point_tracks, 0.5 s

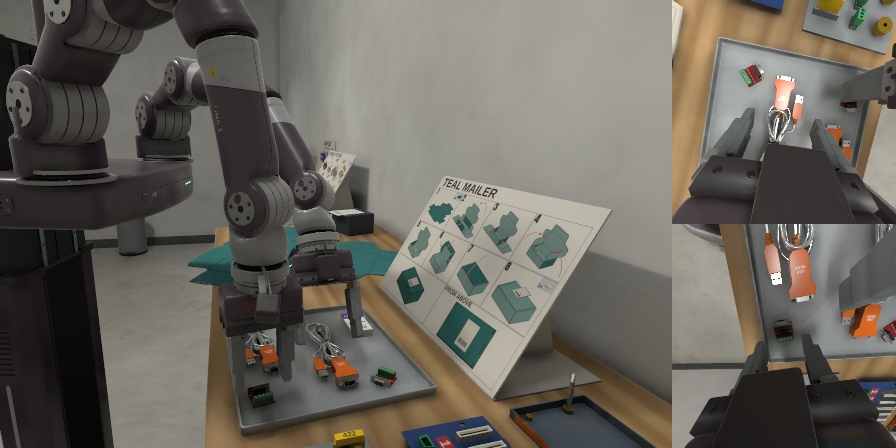R -96 194 516, -3 97 22, 90 -7 43, 50. L -11 167 612, 13 97 -20, -94 6 -33, 81. Base. Camera 355, 3 -97 -22
0: (259.8, 285.8, 0.489)
1: (233.8, 379.1, 0.500)
2: (286.8, 366.3, 0.531)
10: (318.6, 254.3, 0.636)
11: (296.0, 336.1, 0.596)
12: (358.1, 326.4, 0.629)
base: (0.000, 0.000, 0.000)

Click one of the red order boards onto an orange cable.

0: (260.3, 295.3, 0.488)
1: (239.7, 386.5, 0.504)
2: (282.4, 376.6, 0.527)
10: (317.4, 264.8, 0.627)
11: (297.7, 348.4, 0.587)
12: (356.6, 337.8, 0.620)
